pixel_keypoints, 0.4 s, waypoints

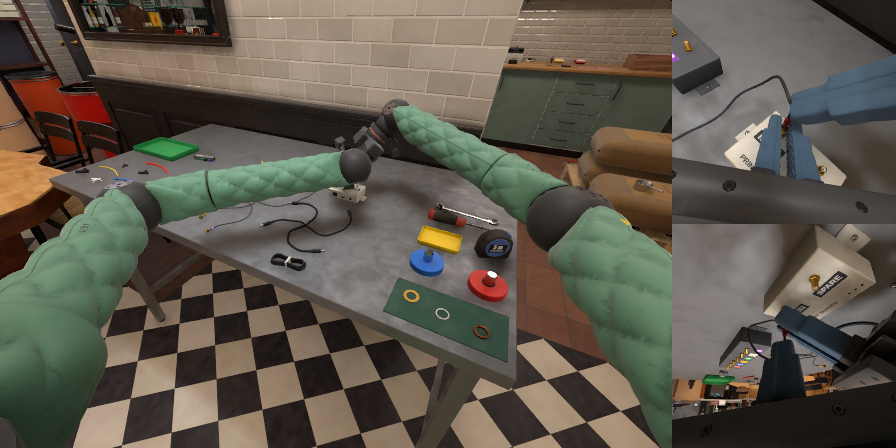R 33 -183 888, -67 61 42, 20 69 -69, 0. L 23 -147 906, -11 -2 99, 99 -8 11, 7. Camera 464, 0 -81 -59

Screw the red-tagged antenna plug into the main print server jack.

R537371500509410500510415500 L498421503508432498503430505
